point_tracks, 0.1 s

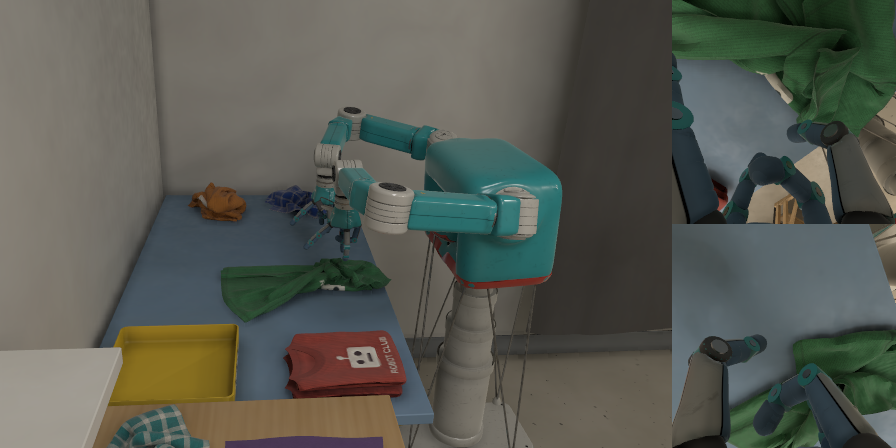R -34 3 1776, -5 92 38, 29 38 -88, 46, tips 0 -30 123, -17 0 79, 0 30 123, -98 0 106. L 21 72 1563, -4 93 37, -11 -37 92, 31, tips 0 13 120, 99 0 106, 0 -31 123, 17 0 79. Base. Camera 786, 4 -92 -38
0: (325.3, 186.1, 1.730)
1: (320.5, 220.0, 1.805)
2: (326.6, 228.4, 1.747)
3: (0.000, -0.030, 0.123)
4: (-0.017, 0.000, 0.079)
5: (0.000, 0.030, 0.123)
6: (-0.098, 0.000, 0.106)
10: (344.9, 207.5, 1.518)
11: (341.7, 246.4, 1.586)
12: (344.1, 254.4, 1.539)
13: (0.000, 0.013, 0.120)
14: (0.099, 0.000, 0.106)
15: (0.000, -0.031, 0.123)
16: (0.017, 0.000, 0.079)
base: (0.000, 0.000, 0.000)

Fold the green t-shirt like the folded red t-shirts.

0: (325.2, 186.1, 1.731)
1: (320.5, 220.0, 1.806)
2: (326.5, 228.4, 1.747)
4: (-0.017, 0.000, 0.080)
10: (343.7, 209.9, 1.528)
11: (340.6, 248.4, 1.596)
12: (342.9, 256.5, 1.549)
14: (0.098, 0.000, 0.106)
16: (0.017, 0.000, 0.080)
